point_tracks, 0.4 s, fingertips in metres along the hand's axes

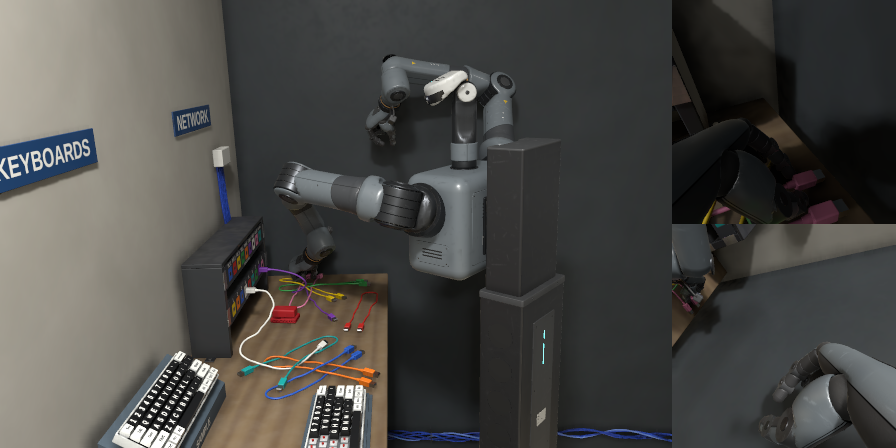R 157 -259 1841, 44 57 70, -85 0 53, 9, tips 25 28 124, 25 64 124, 6 44 75, -13 40 67. L -96 179 1993, 23 67 70, 96 -3 -29, 8, tips 25 -29 124, 25 -64 125, 6 -43 75, -13 -40 67. Base. Camera 674, -5 -97 -25
0: (370.5, 111.9, 1.757)
1: (390.2, 138.6, 1.833)
2: (381.7, 139.4, 1.848)
3 thumb: (0.025, 0.028, 0.124)
4 index: (0.025, 0.064, 0.124)
5 middle: (0.006, 0.044, 0.075)
6 ring: (-0.013, 0.040, 0.067)
10: (296.2, 253.7, 1.909)
11: (310.1, 276.7, 1.989)
12: (302.1, 276.7, 1.997)
13 thumb: (0.025, -0.029, 0.124)
14 index: (0.025, -0.064, 0.125)
15 middle: (0.006, -0.043, 0.075)
16 ring: (-0.013, -0.040, 0.067)
base: (0.000, 0.000, 0.000)

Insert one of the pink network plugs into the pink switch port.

0: (370.4, 112.0, 1.758)
1: (390.2, 138.7, 1.834)
2: (381.6, 139.5, 1.850)
4 index: (0.026, 0.064, 0.124)
6 ring: (-0.013, 0.041, 0.067)
10: (297.2, 253.4, 1.919)
11: (311.4, 276.3, 1.999)
12: (302.9, 276.3, 2.007)
13 thumb: (0.026, -0.029, 0.124)
14 index: (0.025, -0.068, 0.125)
